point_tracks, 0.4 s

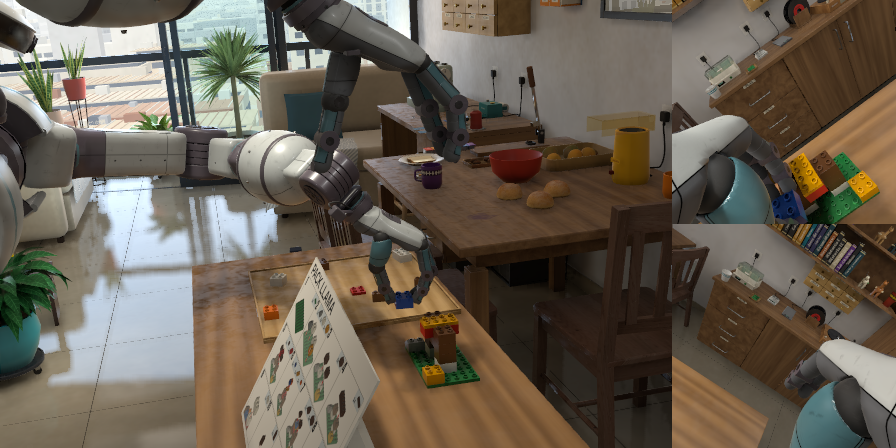R 54 -82 843, 7 95 30, 98 -13 18, 119, tips 21 -14 152, 30 130 154, 6 130 155. L 123 126 1387, 8 95 29, -99 10 -7, 26, tips 21 -35 153, 34 -81 155, 10 -82 154. Base. Camera 684, -7 -95 -30
0: (377.7, 38.7, 0.807)
1: (322.6, 156.6, 0.830)
2: (443.4, 142.5, 0.855)
3: (0.021, -0.014, 0.152)
4: (0.030, 0.130, 0.154)
5: (0.006, 0.130, 0.155)
10: (398.5, 229.2, 1.353)
11: (389.9, 293.1, 1.386)
12: (414.5, 290.4, 1.389)
13: (0.021, -0.035, 0.153)
14: (0.034, -0.081, 0.155)
15: (0.010, -0.082, 0.154)
base: (0.000, 0.000, 0.000)

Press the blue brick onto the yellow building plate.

0: (377.7, 39.5, 0.807)
1: (322.4, 157.4, 0.830)
2: (443.3, 143.2, 0.855)
10: (422.6, 237.3, 1.327)
11: (418.0, 301.9, 1.360)
12: (434.6, 299.3, 1.364)
13: (0.024, -0.061, 0.145)
14: (0.032, -0.067, 0.151)
15: (0.009, -0.070, 0.150)
